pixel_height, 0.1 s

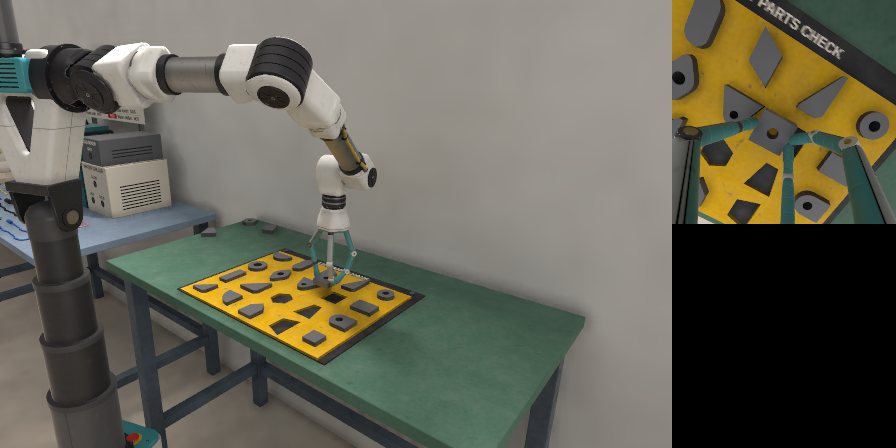R -10 522 1125, -3 100 2, 78 3 -63, 34, tips 0 -47 199, 6 10 196, -5 10 196. Base. Camera 572, 0 31 95, 100 0 0

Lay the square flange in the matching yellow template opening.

R338288040500502499485t500525496i492484495m509484495
